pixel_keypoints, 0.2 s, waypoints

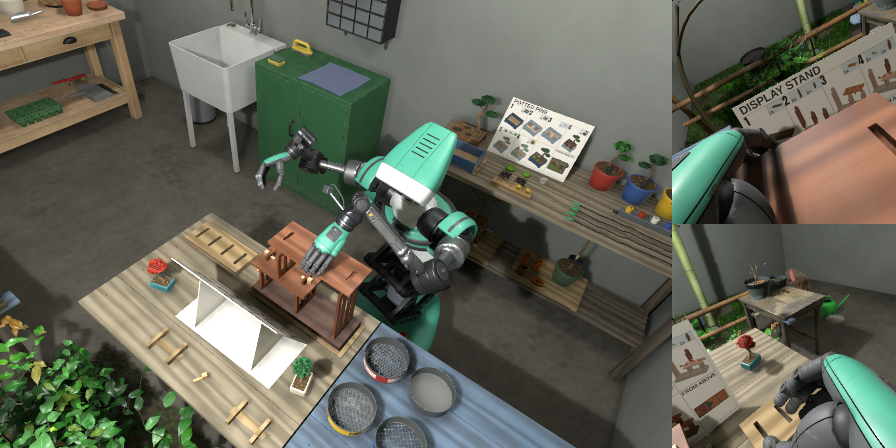R -238 -134 1542, -14 99 1, -99 -14 0, 29, tips 15 25 124, 21 69 125, 4 69 126, -12 70 122, -28 72 109. L -56 96 1312, -27 58 77, 60 -52 60, 96, tips 15 19 119, 21 -112 120, 4 -111 122, -12 -111 119, -33 -110 99. Base. Camera 2112, 9 -72 -69

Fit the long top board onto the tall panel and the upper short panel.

R438393500442444500425441500t500499499i500500500m500500500r500500500l500500500 L491512500492530500469562500t498483504i500509503m500508501r500506502l500500500 B500500500
